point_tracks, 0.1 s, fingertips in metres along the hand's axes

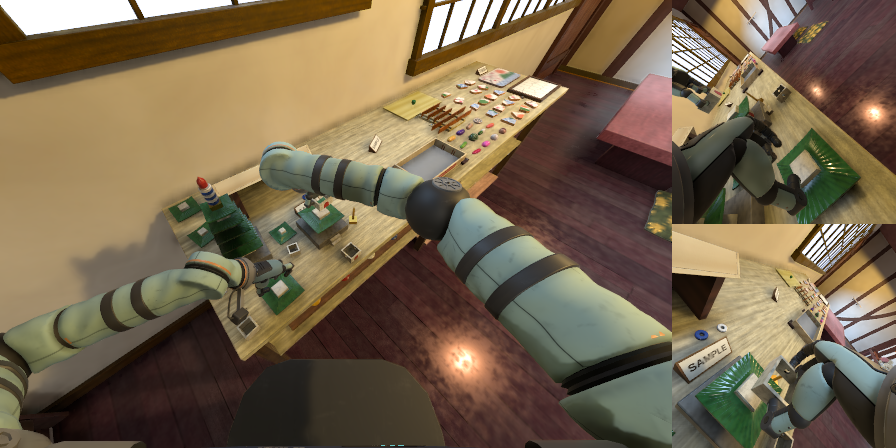R -43 -67 617, 1 60 80, 71 -56 42, 28, tips 13 12 91, 13 68 92, 5 38 53. L -147 150 566, 0 60 80, -72 56 -42, 28, tips 13 -12 90, 13 -67 91, 5 -37 63. Base. Head 0 46. Camera 596, 0 -60 -80
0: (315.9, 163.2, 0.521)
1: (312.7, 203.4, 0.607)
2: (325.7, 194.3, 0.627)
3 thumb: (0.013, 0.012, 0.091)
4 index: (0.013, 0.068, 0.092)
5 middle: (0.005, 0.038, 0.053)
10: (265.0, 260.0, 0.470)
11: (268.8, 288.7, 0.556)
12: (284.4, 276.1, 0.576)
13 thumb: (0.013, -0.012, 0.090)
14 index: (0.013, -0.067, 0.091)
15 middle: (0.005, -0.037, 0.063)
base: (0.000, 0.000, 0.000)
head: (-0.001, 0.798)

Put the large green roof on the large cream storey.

0: (315.7, 169.5, 0.546)
1: (314.0, 205.3, 0.636)
2: (323.1, 199.7, 0.648)
3 thumb: (0.014, 0.018, 0.090)
4 index: (0.014, 0.060, 0.090)
10: (264.8, 260.1, 0.470)
11: (268.7, 288.8, 0.556)
12: (284.3, 276.2, 0.575)
13 thumb: (0.013, -0.012, 0.091)
15 middle: (0.005, -0.036, 0.062)
